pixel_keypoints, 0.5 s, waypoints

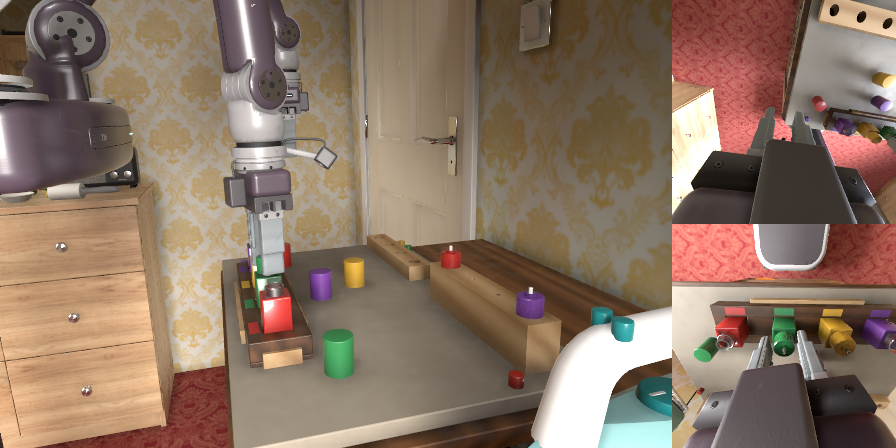R -92 48 637, 4 98 21, -43 -18 88, 38. L -98 -150 975, 5 97 23, 24 21 -95, 27. Base. Camera 291, -4 -97 -22

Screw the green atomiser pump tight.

R424420498433555527428550473 L447299501453391500450389500 B500500500
